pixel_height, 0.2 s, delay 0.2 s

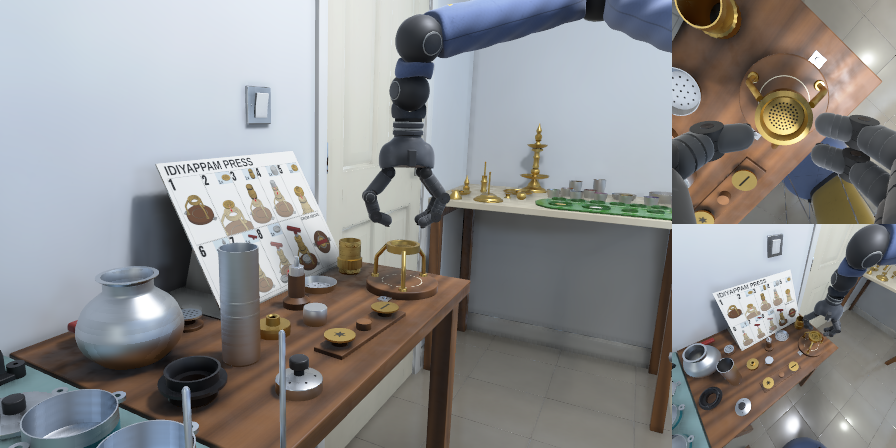R 142 218 1023, 0 100 0, 100 0 9, 51, tips 0 -37 161, 15 36 162, -15 36 162. Base. Camera 355, 0 21 98, 100 -1 0

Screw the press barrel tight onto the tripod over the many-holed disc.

R403220142500500500501t500500500i500500500m500500500 B500500500
